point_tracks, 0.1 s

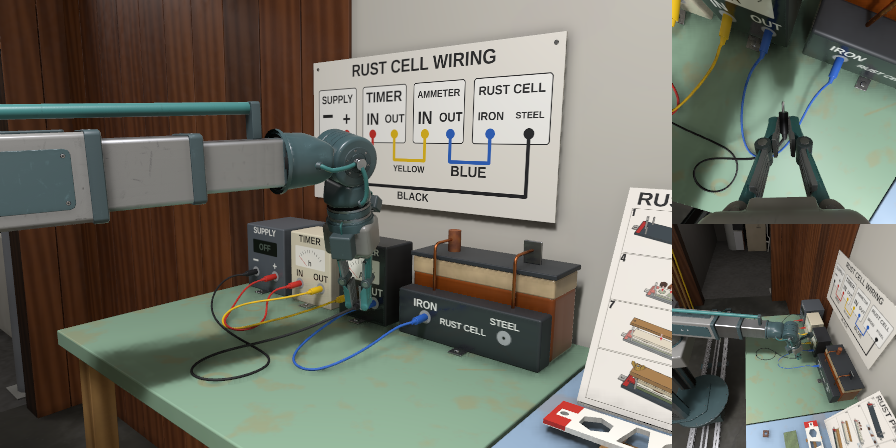R 34 114 849, 10 90 42, 93 6 -37, 11. Camera 1141, 0 -99 -16
0: (350.0, 226.6, 0.799)
1: (347.9, 295.2, 0.855)
2: (366.7, 297.5, 0.843)

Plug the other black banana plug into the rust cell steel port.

0: (394.6, 235.8, 0.765)
1: (397.9, 307.2, 0.818)
2: (410.3, 309.5, 0.807)
